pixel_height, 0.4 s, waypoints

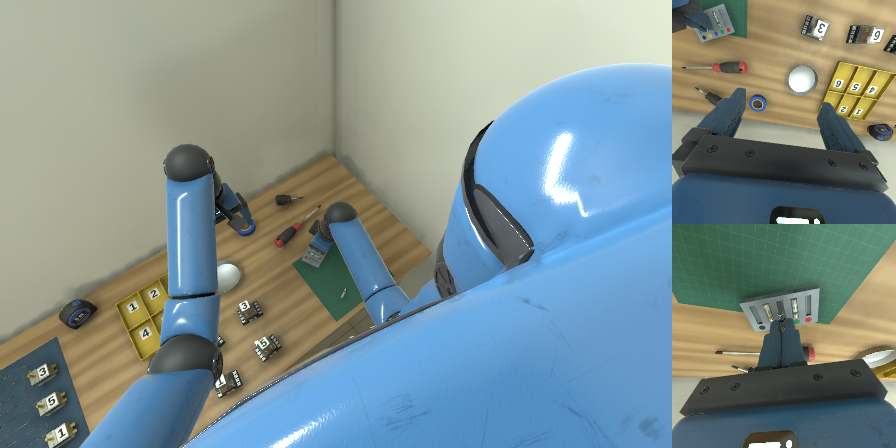R -53 880 445, -29 95 14, -46 -1 -89, 5. L -248 658 369, 0 100 0, -79 0 -62, 94. Camera 928, 0 86 51, 100 0 0

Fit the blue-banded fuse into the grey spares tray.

R316244046500500500501 L226230270
